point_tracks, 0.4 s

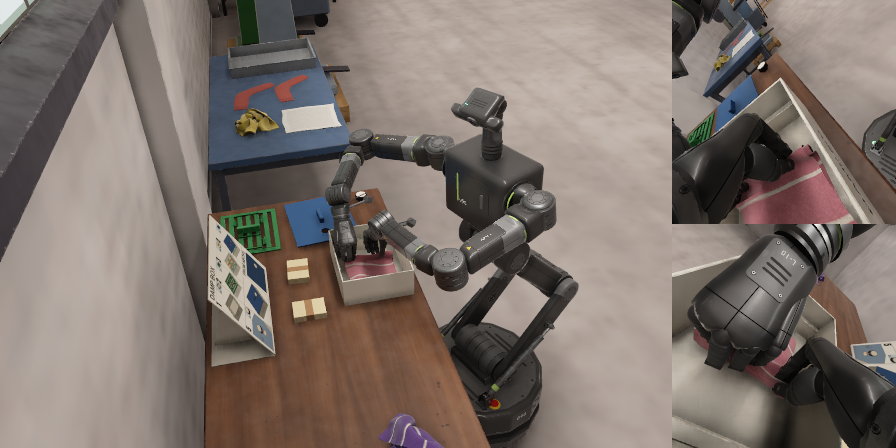R 54 114 2092, 8 81 57, 16 56 -81, 0, tips 14 36 125, 19 52 126, 4 52 125, -13 47 122, -28 49 109. L 158 97 2101, 7 81 58, 17 56 -81, 0, tips 14 -36 125, 20 -51 126, 4 -51 125, -13 -49 122, -28 -49 110. Base. Camera 1356, -7 -81 -58
0: (348.2, 227.8, 2.023)
1: (349.9, 253.9, 2.100)
2: (351.0, 257.4, 2.083)
3: (0.014, 0.036, 0.125)
4: (0.019, 0.052, 0.126)
5: (0.004, 0.052, 0.125)
6: (-0.013, 0.047, 0.122)
7: (-0.028, 0.049, 0.109)
10: (379.0, 223.0, 2.032)
11: (380.7, 252.5, 2.093)
12: (379.4, 249.0, 2.109)
13: (0.014, -0.036, 0.125)
14: (0.020, -0.051, 0.126)
15: (0.004, -0.051, 0.125)
16: (-0.013, -0.049, 0.122)
17: (-0.028, -0.049, 0.110)
base: (0.000, 0.000, 0.000)

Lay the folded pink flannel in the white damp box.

0: (347.9, 230.7, 2.038)
1: (349.6, 256.5, 2.115)
2: (350.7, 260.0, 2.099)
3: (0.017, 0.060, 0.116)
4: (0.020, 0.039, 0.121)
5: (0.005, 0.046, 0.123)
6: (-0.013, 0.048, 0.122)
10: (378.7, 225.6, 2.048)
11: (380.3, 254.8, 2.110)
12: (379.0, 251.4, 2.126)
13: (0.018, -0.062, 0.116)
14: (0.019, -0.038, 0.121)
15: (0.004, -0.045, 0.122)
16: (-0.012, -0.048, 0.122)
